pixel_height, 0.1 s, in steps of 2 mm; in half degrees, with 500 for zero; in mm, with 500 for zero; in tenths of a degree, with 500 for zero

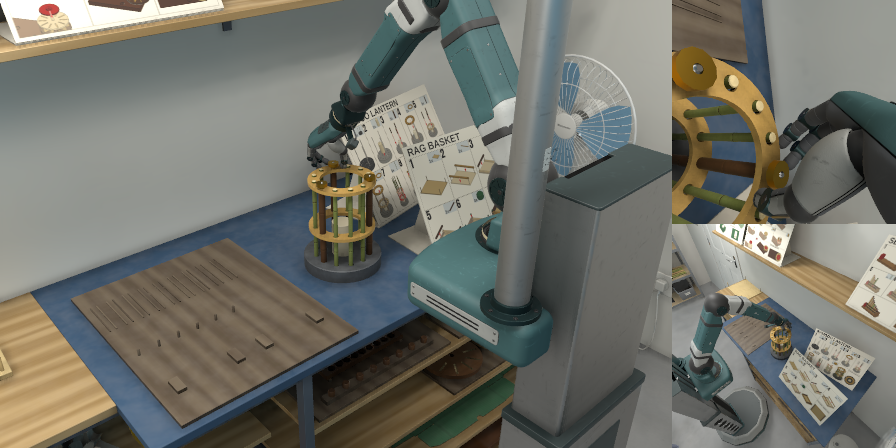R -19 672 1516, 25 89 38, -93 11 34, 39, tips 15 22 124, 21 83 126, 4 68 125. Base. Camera 1764, -1 48 88, 100 2 0

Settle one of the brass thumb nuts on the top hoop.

R332163546500500500499t500498500i500501500m500494500 B500500500
